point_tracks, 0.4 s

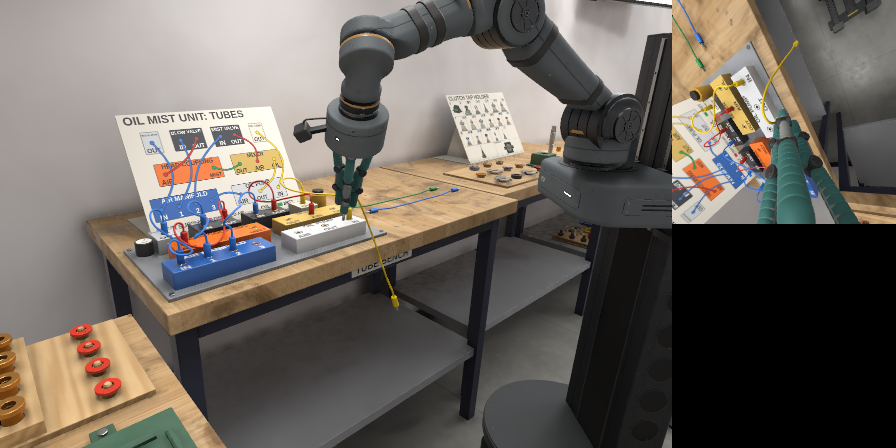R 18 -42 842, -9 70 71, 78 49 -39, 15. Base. Camera 1184, 0 -94 -33
0: (351.8, 149.4, 0.757)
1: (337.5, 196.7, 0.849)
2: (351.9, 205.3, 0.836)
base: (0.000, 0.000, 0.000)

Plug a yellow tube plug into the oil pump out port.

0: (328.2, 146.5, 0.826)
1: (323.5, 191.0, 0.918)
2: (331.9, 194.7, 0.911)
